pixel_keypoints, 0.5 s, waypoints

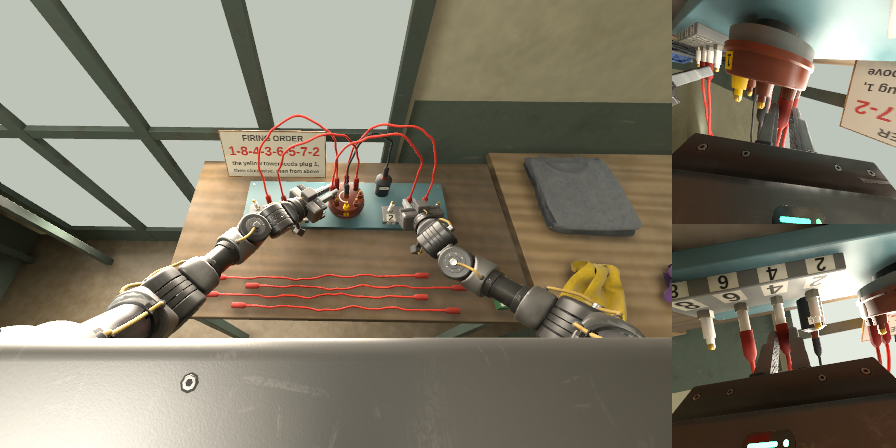R 227 -65 871, -10 -50 86, -99 11 -6, 16. L -15 -102 862, 69 -45 56, -70 -62 36, 16. Base. Head 0 60. Camera 817, 0 -50 -87

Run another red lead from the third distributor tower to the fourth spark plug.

R586496497581465498564468497 L464473498489442500499455495 B500500500
